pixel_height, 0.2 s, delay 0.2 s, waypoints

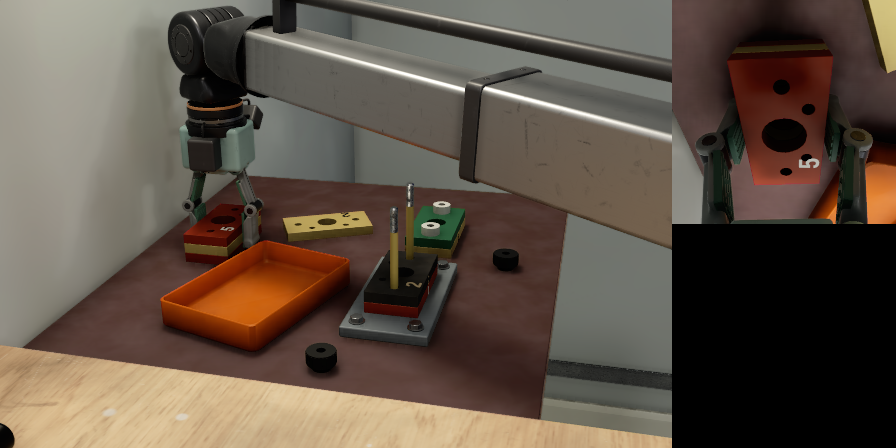R -143 381 957, 0 100 0, 96 0 -29, 53. Base. Camera 399, -1 36 93, 100 3 0

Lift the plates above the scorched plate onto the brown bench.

R224232018500500500514 B500500500
